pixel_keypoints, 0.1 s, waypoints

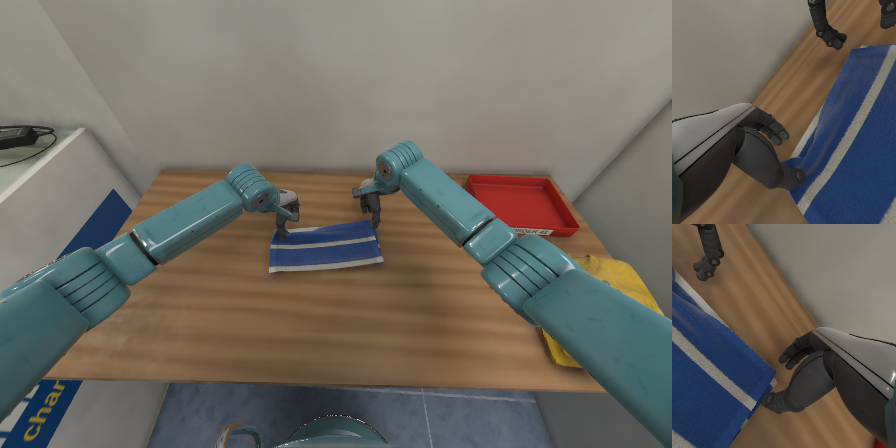R 91 -22 710, 5 79 62, -22 -59 77, 52, tips 15 13 125, 21 80 125, 4 80 126. L -124 3 705, -3 71 71, -24 68 -69, 52, tips 15 -13 124, 21 -80 126, 4 -81 125. Base. Head 0 50. Camera 580, 0 -64 -77

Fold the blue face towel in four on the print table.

R539420441544496458529468460t500499500i500500500m500500500 L439455486445516518450478506t500500500i500500500m500500500 B500501500 E500499
